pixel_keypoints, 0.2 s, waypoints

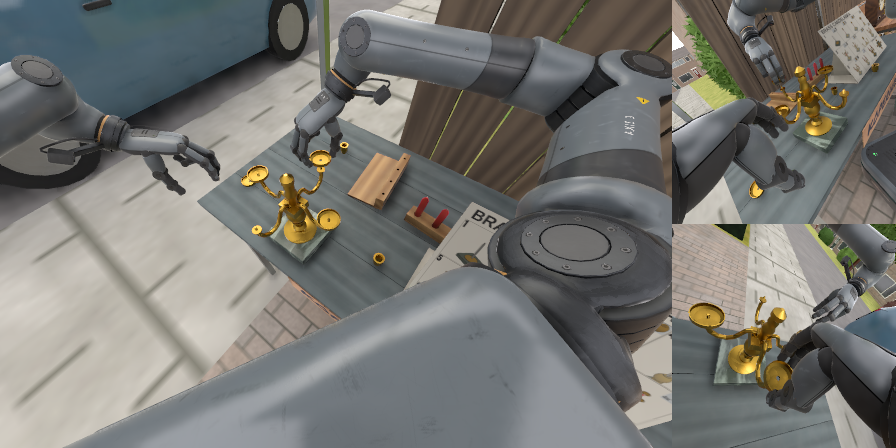R -40 -159 524, 1 54 84, -92 33 -20, 44, tips 17 13 124, 26 73 125, 6 73 124, -13 42 56. L -316 -98 507, 27 62 73, -90 43 -4, 67, tips 17 -5 124, 27 -88 125, 6 -88 125, -13 -40 66. Base. Head -23 59. Camera 591, 0 -51 -86

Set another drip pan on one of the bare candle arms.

R478334533492400523472409529t501512499i499494499m500494498r500500500 L315361501t500500500i500500500m500500500r500500500
